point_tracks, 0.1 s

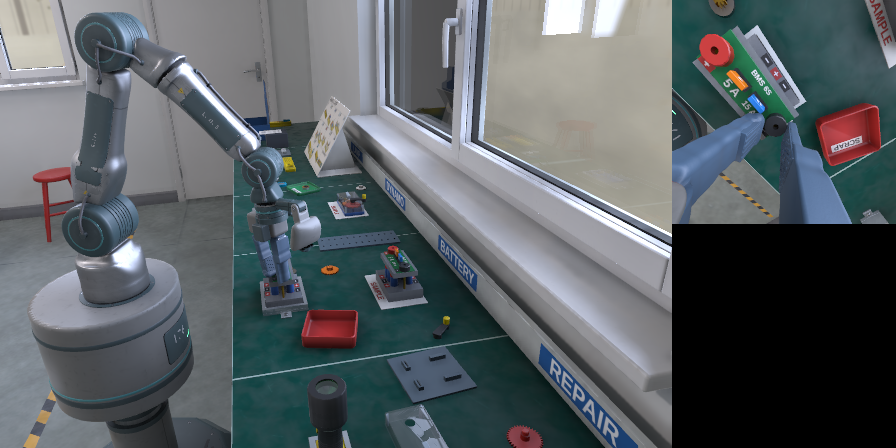R -121 115 1112, 12 94 33, 75 13 -65, 26. Base. Camera 629, -5 -92 -39
0: (272.2, 224.5, 1.072)
1: (274.1, 272.7, 1.127)
2: (287.9, 276.8, 1.097)
base: (0.000, 0.000, 0.000)

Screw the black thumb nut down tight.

0: (272.1, 224.1, 1.072)
1: (271.8, 271.7, 1.131)
2: (290.0, 277.1, 1.092)
